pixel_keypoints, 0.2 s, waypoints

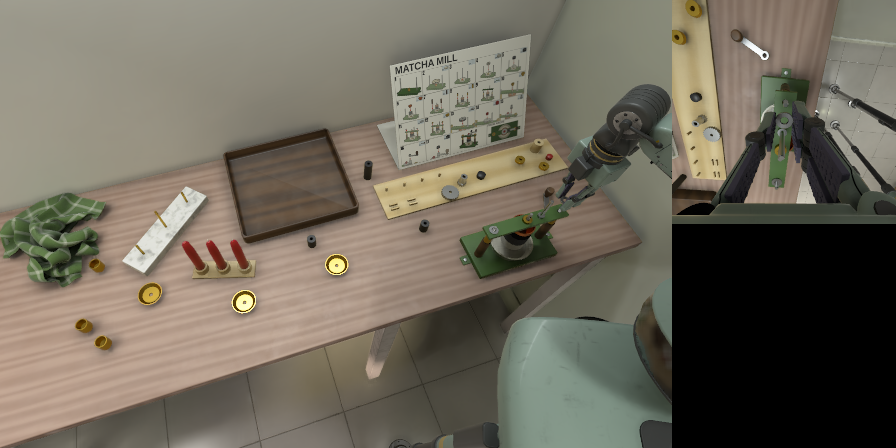R 496 -58 897, 1 50 86, 39 79 -47, 19. Base. Camera 941, -1 -51 -86

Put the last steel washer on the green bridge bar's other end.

R758413523724457518733473522 B500500500
